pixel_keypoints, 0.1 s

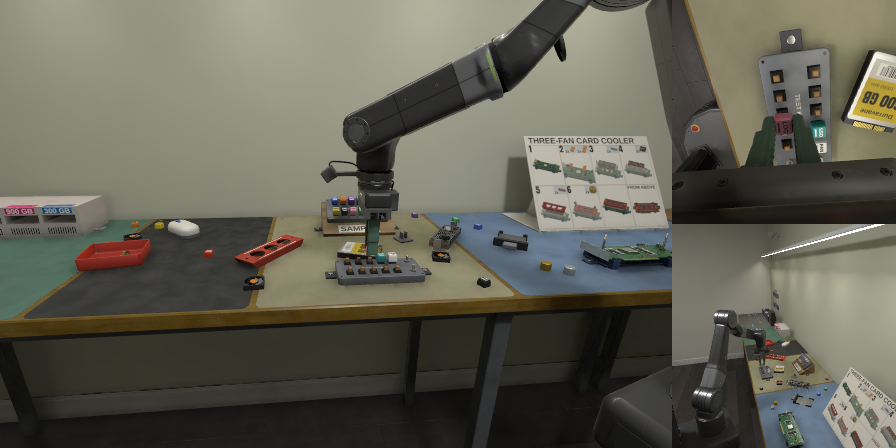R 71 44 661, -1 95 31, -5 -32 95, 18. Base. Camera 323, 1 -95 -31

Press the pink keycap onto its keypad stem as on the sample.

R541454504539546507537536498
